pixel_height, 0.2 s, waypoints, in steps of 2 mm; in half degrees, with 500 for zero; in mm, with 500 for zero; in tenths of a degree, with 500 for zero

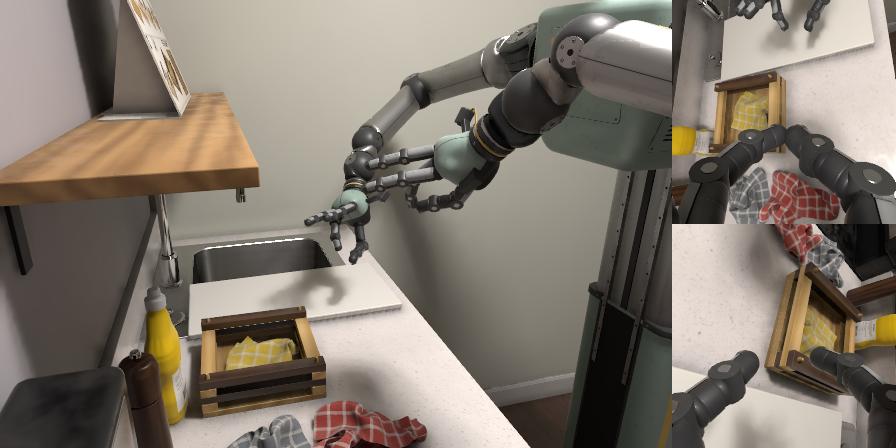R 17 391 940, -16 57 -81, -57 -72 -39, 35, tips 0 -27 145, 23 101 130, 0 26 147, -23 103 129. L 127 220 719, -48 70 53, 87 47 15, 0, tips 0 9 145, 23 -92 138, 0 -5 147, -23 -91 138. Base. Camera 1465, 0 33 94, 100 1 0

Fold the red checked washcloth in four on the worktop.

R345249537500500500499t500500500i500502499m500500500r500500499 L419208617499499499521t500515500i500492493m500484500r500492494 B500500500
